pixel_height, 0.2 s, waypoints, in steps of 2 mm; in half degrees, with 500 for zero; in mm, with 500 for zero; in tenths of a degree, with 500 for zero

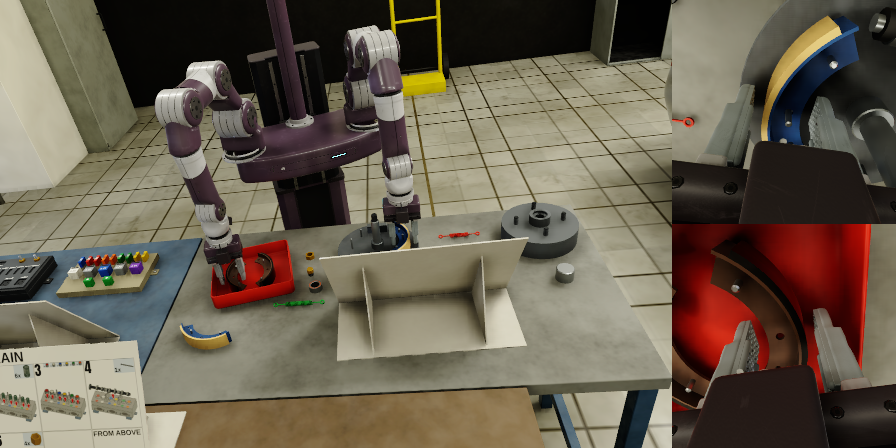R -425 890 1148, 0 100 0, -99 0 -16, 48. L 64 843 1170, 0 100 0, -100 0 5, 48. Base. Camera 1773, -8 55 83, 99 15 0

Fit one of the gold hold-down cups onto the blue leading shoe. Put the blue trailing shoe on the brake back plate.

R231273447 L403234471 B500500500
